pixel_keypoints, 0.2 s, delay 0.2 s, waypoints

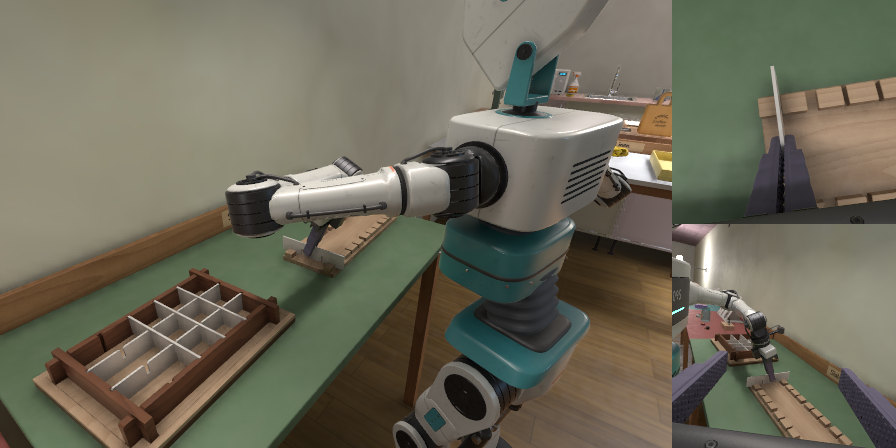R 389 -270 1043, -91 23 -35, -41 -44 80, 128. L -72 70 967, -37 72 59, 53 -37 77, 3. Base. Camera 538, 2 -90 -44

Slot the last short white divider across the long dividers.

R661353500650371500614353500 L488478490474525487471528493 B500500501
